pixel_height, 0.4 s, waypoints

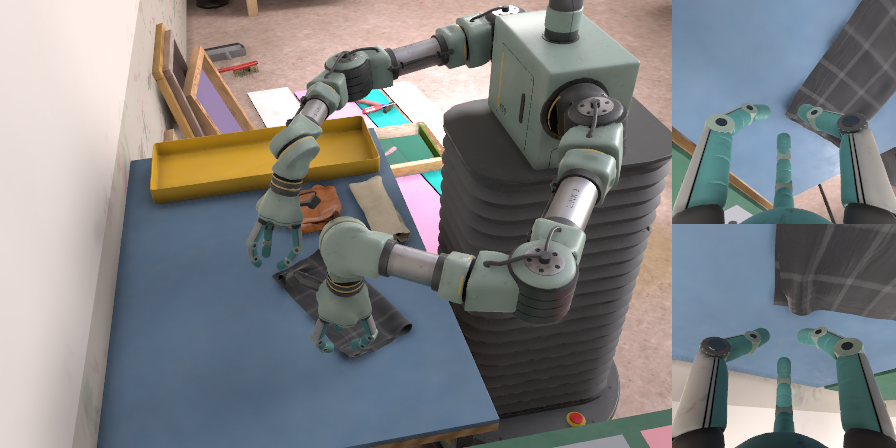R -183 891 1023, -29 92 -25, 25 -18 -95, 37, tips 0 -28 147, 23 13 147, -23 13 147. L -39 893 805, -8 99 13, -12 -14 98, 37, tips 0 27 147, 23 -13 147, -22 -13 147. Base. Camera 961, -3 62 78, 100 5 0

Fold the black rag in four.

R322248070524456494523t500489500i511505500m490505500 L327314064492503496523t500511500i510495500m490494500 B500500500
